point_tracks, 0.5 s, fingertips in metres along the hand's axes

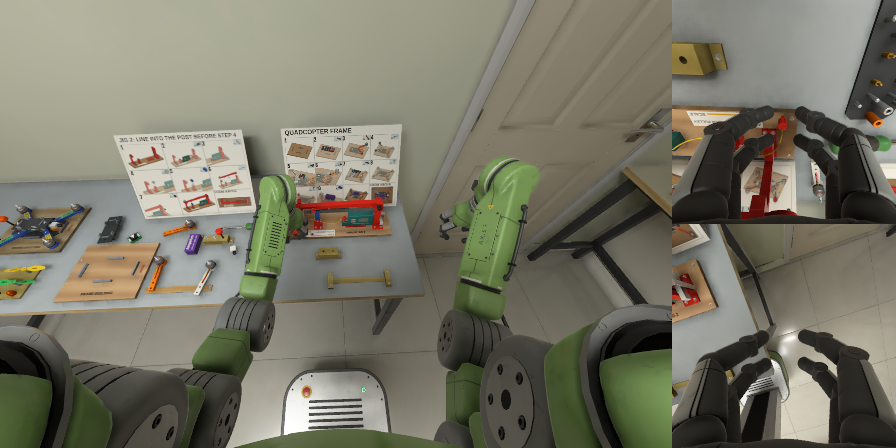R 342 24 689, 6 42 90, 97 19 -15, 32, tips 19 -24 147, 18 24 147, -18 24 147, -18 -24 146. L -146 29 831, 0 44 90, -100 4 -3, 22, tips 19 19 146, 18 -19 147, -18 -19 146, -18 20 146. Base. Head -2 54. Camera 742, 0 -59 -81
0: (474.6, 211.7, 0.580)
1: (445.8, 229.6, 0.693)
2: (464.8, 233.1, 0.685)
3 thumb: (0.019, -0.024, 0.147)
4 index: (0.018, 0.024, 0.147)
5 middle: (-0.018, 0.024, 0.147)
6 ring: (-0.018, -0.024, 0.146)
10: (286.2, 215.0, 0.723)
11: (286.2, 231.7, 0.831)
12: (298.6, 231.2, 0.832)
13 thumb: (0.019, 0.019, 0.146)
14 index: (0.018, -0.019, 0.147)
15 middle: (-0.018, -0.019, 0.146)
16 ring: (-0.018, 0.020, 0.146)
base: (0.000, 0.000, 0.000)
head: (-0.030, 0.938)

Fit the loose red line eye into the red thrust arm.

0: (474.5, 211.6, 0.581)
1: (445.6, 229.5, 0.693)
2: (464.6, 233.0, 0.685)
3 thumb: (0.019, -0.024, 0.146)
4 index: (0.018, 0.023, 0.147)
6 ring: (-0.018, -0.023, 0.146)
10: (288.3, 219.1, 0.741)
11: (287.7, 234.9, 0.848)
12: (300.1, 234.4, 0.850)
14 index: (0.018, -0.019, 0.146)
15 middle: (-0.018, -0.020, 0.146)
16 ring: (-0.018, 0.019, 0.146)
